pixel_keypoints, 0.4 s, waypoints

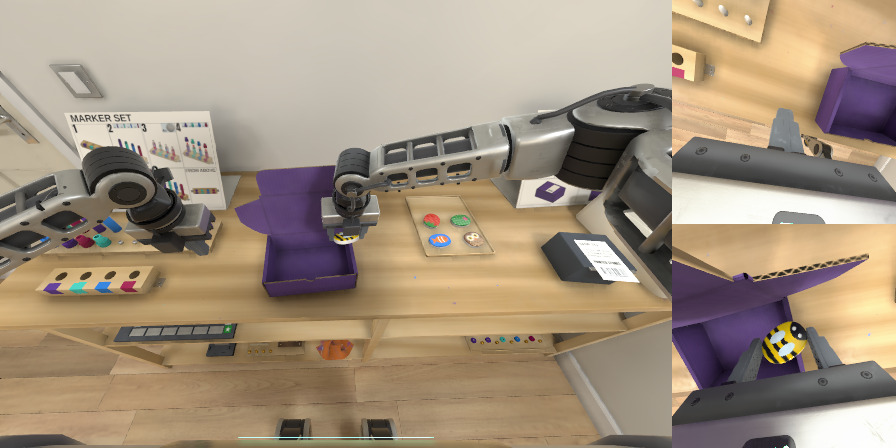R 25 25 536, -2 50 86, 100 -6 5, 61. L -277 51 461, -2 53 85, 99 -8 7, 0. Base. Head 0 49. Camera 1341, 0 -66 -75

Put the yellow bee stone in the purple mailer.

R447487494441525499471521501 L330488500372535500359536499 B500500500
